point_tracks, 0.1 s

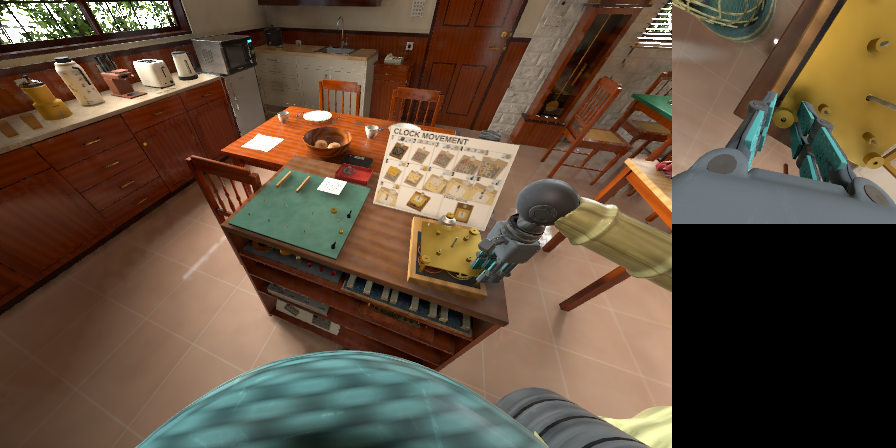R 393 122 585, 0 70 71, 3 -71 70, 30. Base. Camera 607, 0 -70 -71
0: (511.3, 239.9, 0.500)
1: (489.8, 278.0, 0.568)
2: (481.4, 261.7, 0.603)
base: (0.000, 0.000, 0.000)

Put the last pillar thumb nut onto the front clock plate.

0: (514.8, 235.8, 0.490)
1: (492.7, 275.1, 0.558)
2: (483.7, 258.7, 0.593)
